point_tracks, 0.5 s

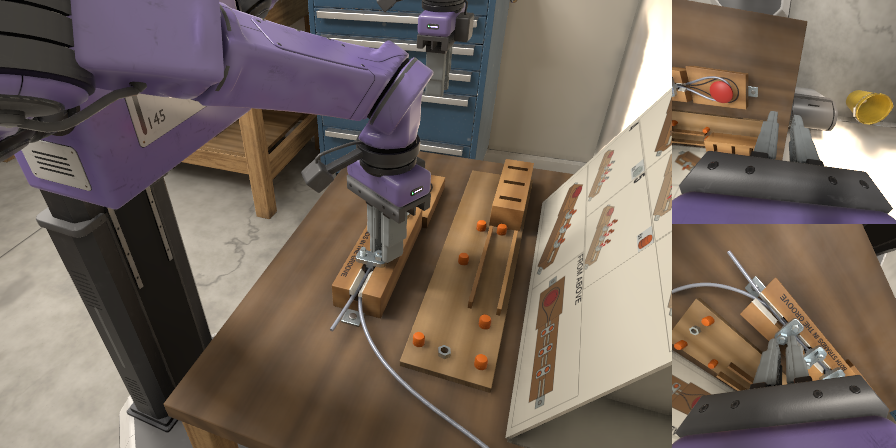R 64 28 642, 5 80 60, -59 -46 66, 12. L 169 -232 839, 5 80 60, 43 -56 71, 20. Base. Camera 472, -5 -80 -60
0: (386.6, 162.9, 0.570)
1: (394.0, 250.9, 0.631)
2: (377.3, 238.4, 0.653)
10: (441.7, 8.1, 0.767)
11: (439.7, 79.7, 0.853)
12: (432.9, 88.5, 0.825)
base: (0.000, 0.000, 0.000)

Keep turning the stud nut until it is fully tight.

0: (388.4, 167.4, 0.562)
1: (384.9, 254.4, 0.627)
2: (389.5, 244.6, 0.642)
10: (441.6, 8.0, 0.767)
11: (439.6, 79.5, 0.853)
12: (432.8, 88.3, 0.825)
